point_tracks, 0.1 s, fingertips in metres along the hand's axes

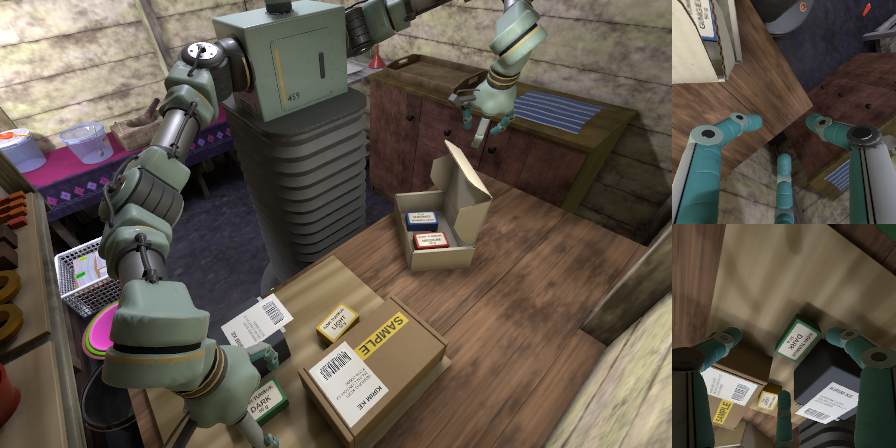R -125 267 467, 16 66 73, -60 -52 61, 106, tips 0 -61 147, 53 30 147, -52 31 147. L 362 -230 797, 10 48 87, -57 -69 45, 57, tips 0 37 147, 31 -18 146, -32 -18 146. Base. Camera 1435, -6 -73 -68
0: (214.2, 379.0, 0.379)
1: (270.4, 443.8, 0.429)
2: (233.0, 369.5, 0.505)
3 thumb: (0.000, -0.061, 0.147)
4 index: (0.053, 0.030, 0.147)
5 middle: (-0.052, 0.031, 0.147)
10: (494.9, 91.8, 0.693)
11: (467.0, 123.4, 0.814)
12: (490.5, 140.6, 0.780)
13 thumb: (0.000, 0.037, 0.147)
14 index: (0.031, -0.018, 0.146)
15 middle: (-0.032, -0.018, 0.146)
base: (0.000, 0.000, 0.000)

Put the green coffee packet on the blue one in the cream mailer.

0: (214.4, 378.4, 0.380)
1: (270.6, 443.2, 0.429)
2: (233.1, 368.9, 0.506)
10: (494.8, 91.8, 0.693)
11: (466.9, 123.4, 0.814)
12: (490.6, 140.7, 0.780)
13 thumb: (0.000, 0.037, 0.146)
14 index: (0.032, -0.019, 0.146)
15 middle: (-0.032, -0.018, 0.147)
